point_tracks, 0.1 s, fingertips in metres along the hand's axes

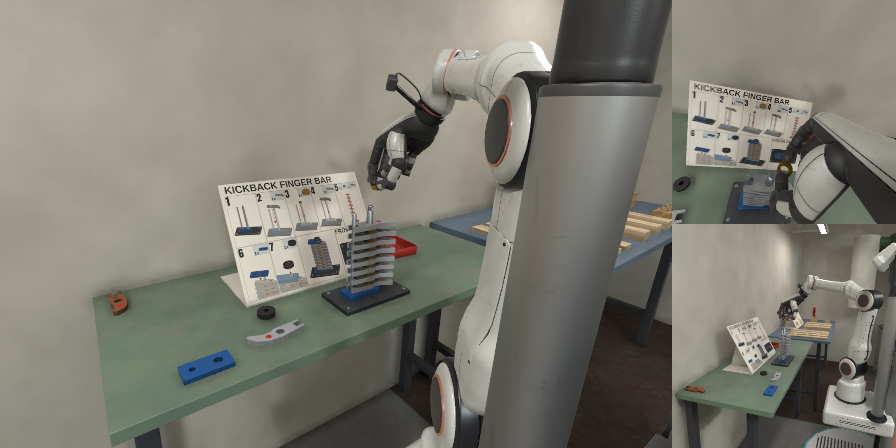R 93 -79 854, -31 93 17, -24 -25 94, 10, tips 25 45 155, 25 88 156, 9 64 89, -14 61 79, -31 59 72. Base. Camera 451, 2 -95 -30
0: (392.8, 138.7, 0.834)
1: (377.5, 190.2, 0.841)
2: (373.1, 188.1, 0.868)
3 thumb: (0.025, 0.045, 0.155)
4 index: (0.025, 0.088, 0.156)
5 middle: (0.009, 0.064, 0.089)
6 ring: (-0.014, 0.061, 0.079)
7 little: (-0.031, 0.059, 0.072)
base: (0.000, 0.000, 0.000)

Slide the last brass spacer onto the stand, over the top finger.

0: (391.5, 140.4, 0.834)
1: (375.5, 191.5, 0.845)
2: (372.6, 190.0, 0.864)
3 thumb: (0.025, 0.051, 0.152)
4 index: (0.026, 0.080, 0.153)
6 ring: (-0.014, 0.062, 0.079)
